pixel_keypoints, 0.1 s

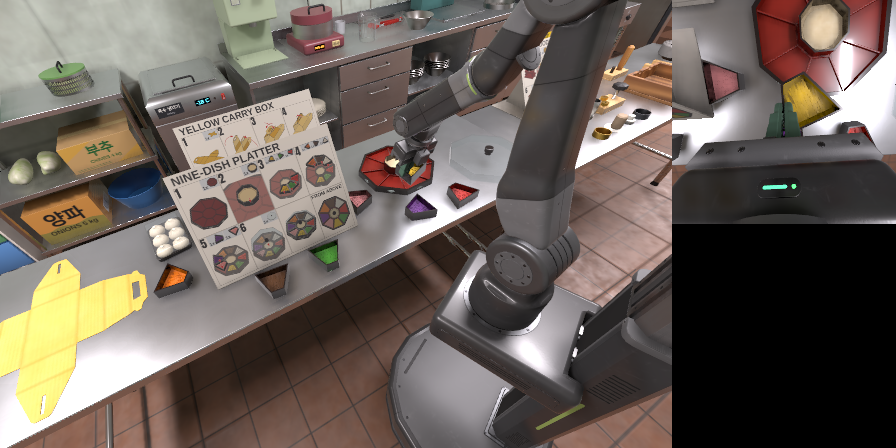R 200 -155 901, -8 49 87, 87 -39 29, 2. Base. Camera 670, -7 -69 -72

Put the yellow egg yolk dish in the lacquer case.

R578371524567414526571412521 B500500500
